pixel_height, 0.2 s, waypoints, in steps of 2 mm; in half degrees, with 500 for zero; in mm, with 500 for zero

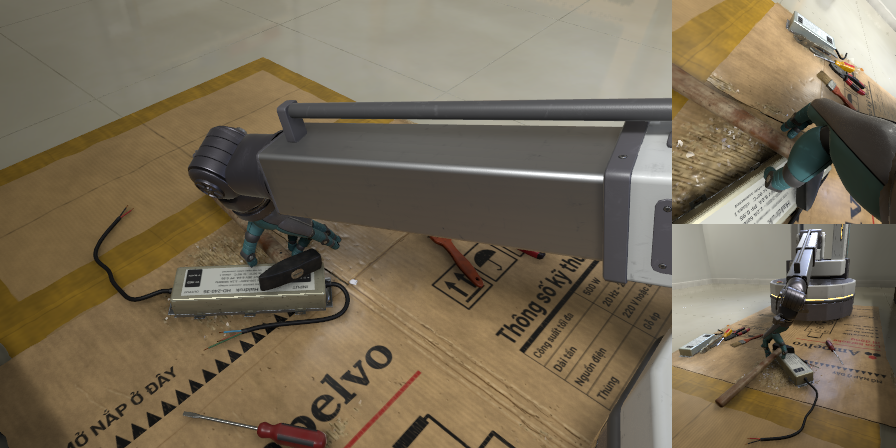R -98 601 579, -21 97 -7, 80 22 56, 59, tips 15 10 122, 21 86 123, 4 83 123, -18 141 93, -39 121 81. Camera 655, 0 68 73, 100 0 0

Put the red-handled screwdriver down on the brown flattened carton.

R274252026502500499471t500526498i501486500m499492502r500499500l500500500
